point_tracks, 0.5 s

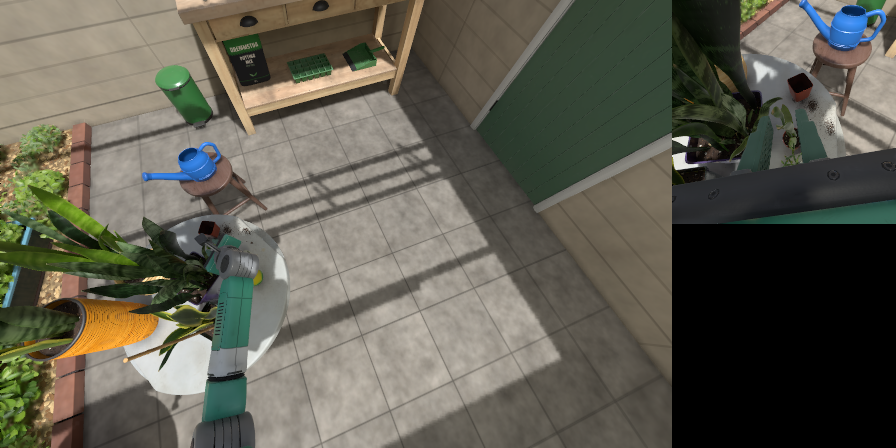R -397 75 724, -69 -14 71, 41 -89 22, 27. Camera 1527, 0 -36 -93
0: (224.8, 255.0, 0.639)
1: (208.4, 252.8, 0.719)
2: (216.0, 239.6, 0.729)

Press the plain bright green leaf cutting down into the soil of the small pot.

0: (224.8, 254.5, 0.639)
1: (208.7, 252.0, 0.719)
2: (215.8, 239.7, 0.729)
